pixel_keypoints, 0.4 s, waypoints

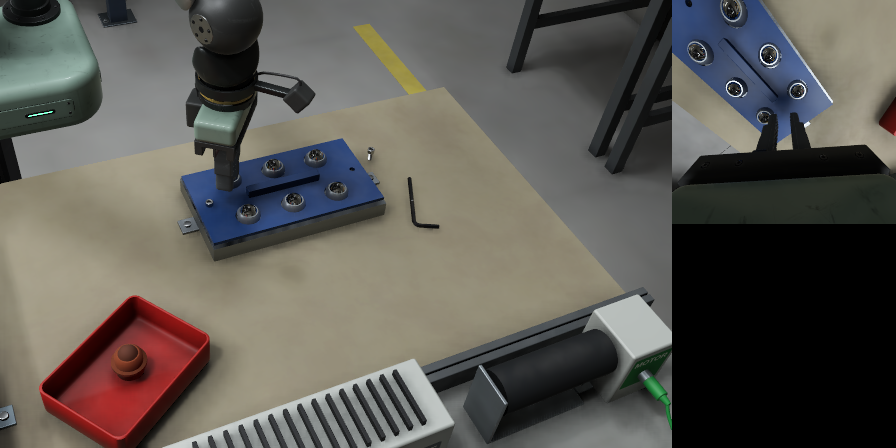R -135 -62 994, -9 69 71, -17 70 -70, 17. Camera 751, 9 -69 -71

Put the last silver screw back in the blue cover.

R462279543450379537463405542
